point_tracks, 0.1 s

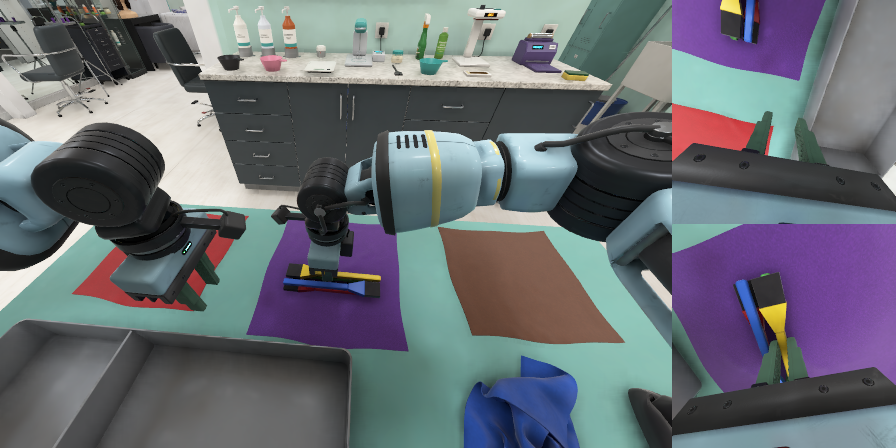R -16 97 486, -1 69 72, 11 -72 69, 11. L -201 101 363, 1 70 72, -11 71 -69, 33. Base. Head 0 46. Camera 1261, 0 -70 -72
0: (326.2, 231.4, 0.399)
1: (326.2, 277.4, 0.475)
2: (328.2, 264.3, 0.497)
10: (160.9, 238.1, 0.277)
11: (193.6, 306.3, 0.345)
12: (210.8, 274.6, 0.381)
base: (0.000, 0.000, 0.000)
head: (-0.001, 0.801)

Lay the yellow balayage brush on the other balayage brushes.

0: (326.1, 231.2, 0.399)
1: (326.2, 276.7, 0.476)
2: (328.0, 264.9, 0.495)
10: (160.6, 238.1, 0.277)
11: (193.5, 306.3, 0.345)
12: (210.7, 274.6, 0.381)
